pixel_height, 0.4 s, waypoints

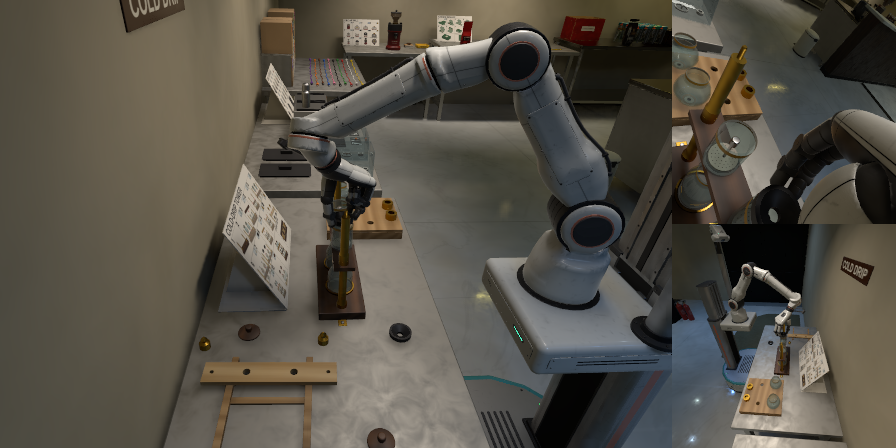R 35 570 962, 0 100 0, 72 0 69, 51, tips 21 29 176, 34 101 178, 9 101 178, -14 61 79, -31 60 72. Base. Camera 840, 2 53 85, 100 -3 0

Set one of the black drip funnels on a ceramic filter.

R342218260501500500486t502517497i499491499m500491498r500500500l501500500 B500501500
